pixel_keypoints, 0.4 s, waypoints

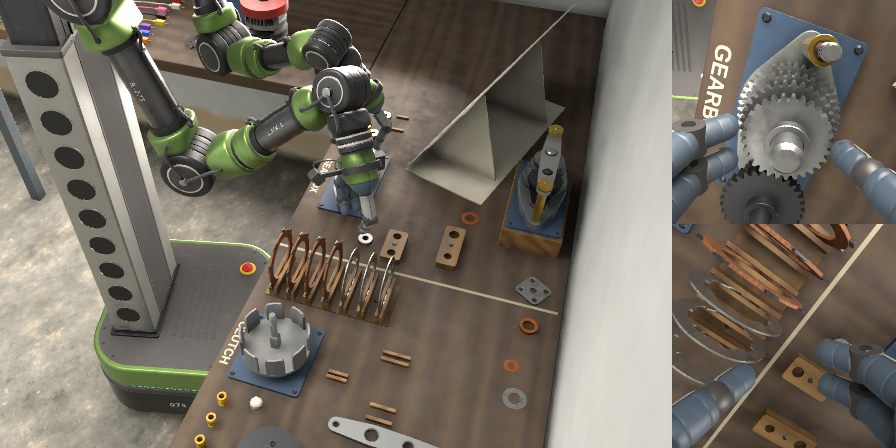R 38 -13 1235, 1 70 72, -38 -66 65, 38, tips 0 -27 144, 12 28 146, -12 29 146. L 47 -174 1470, -3 68 73, 99 9 -5, 57, tips 0 38 146, 12 -36 146, -12 -36 146. Base. Camera 1863, -1 -69 -72

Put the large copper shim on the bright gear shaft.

R576395550585481550558456544t500495501i500501501m500501501 L528276486545350487505347486t500499500i500499500m500498500 B500500500
